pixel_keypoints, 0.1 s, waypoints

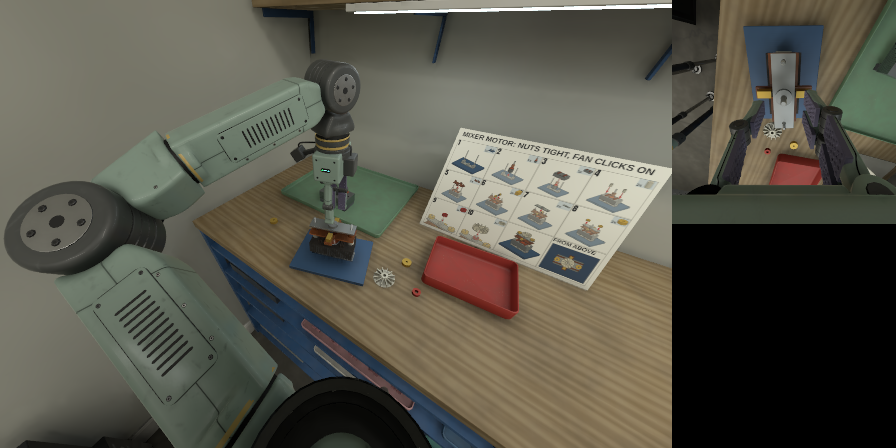R -6 -35 519, 0 74 67, 30 -64 71, 46. Base. Head 3 42. Camera 1350, 0 -74 -67

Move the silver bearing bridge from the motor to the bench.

R496408510491492509499467508 B500500499 E501497
